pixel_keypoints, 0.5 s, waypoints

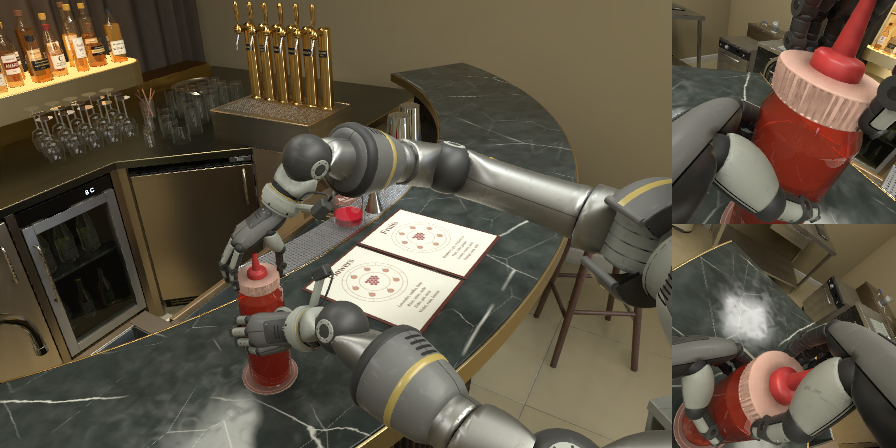R -120 83 824, 5 86 50, -93 22 -29, 59, tips 13 6 105, 18 77 105, 3 77 105, -10 72 102, -23 73 92. L -119 155 865, -17 7 98, 97 -16 18, 64, tips 13 -2 104, 17 -79 105, 3 -79 105, -11 -78 102, -23 -74 91. Camera 1786, -5 -87 -50

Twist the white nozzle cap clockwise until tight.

R411477501437587466406568534t504543487i499474497m500485498r500495500l500501500 L431652500449632498406645501t502455490i500526498m500514498r501507500l500499500
